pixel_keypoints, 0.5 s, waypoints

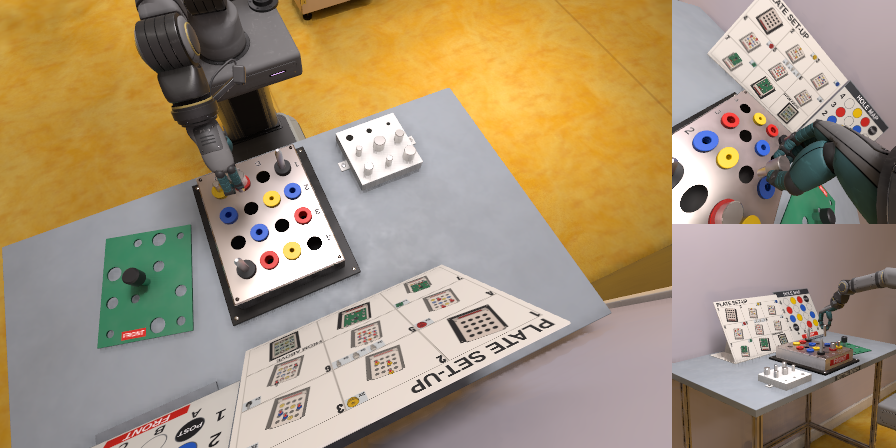R -177 -80 581, 2 37 93, 29 89 -36, 14, tips 13 26 104, 18 52 105, 3 52 105. Base. Camera 660, -1 -37 -93

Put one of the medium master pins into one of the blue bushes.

R353410532381456522381471530t501508498i499494498m500498499 B500500500
